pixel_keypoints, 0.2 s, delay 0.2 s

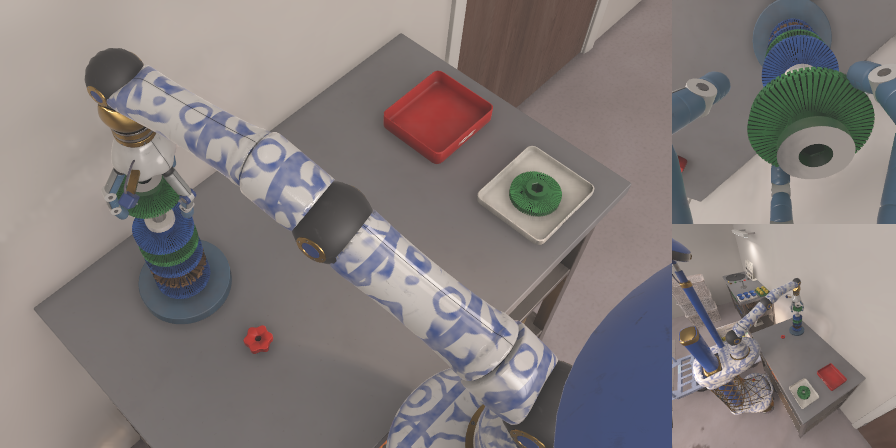R -267 -45 1142, 2 53 85, -83 -46 31, 100, tips 0 -52 147, 54 27 147, -56 28 147. Base. Camera 1232, -3 -54 -84

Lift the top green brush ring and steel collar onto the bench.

R306379497351476499298430495t500500500i488497500m512498501 B500500500
